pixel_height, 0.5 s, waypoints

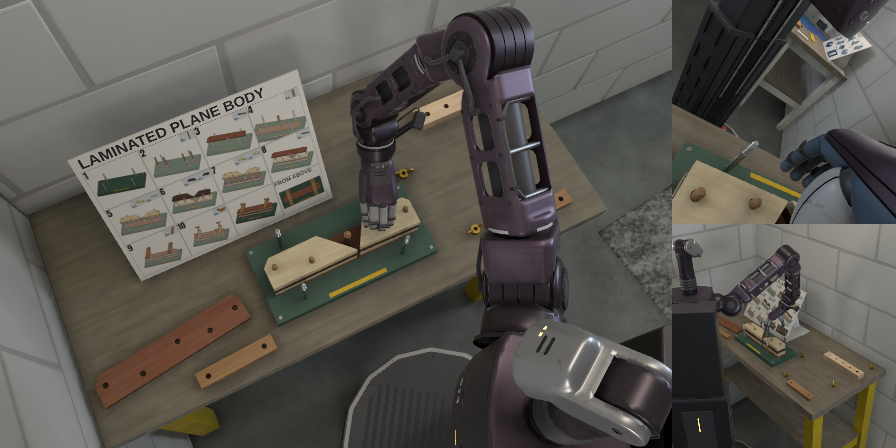R 97 1027 426, 0 100 0, 13 0 -99, 67, tips 12 0 105, 17 80 106, 3 79 105, -11 79 103, -23 79 90. Base. Camera 1177, 1 94 35, 100 -1 0

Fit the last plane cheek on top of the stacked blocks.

R384190153499567500501t500499500i500500500m500501500r500501500l500501500 B500500500
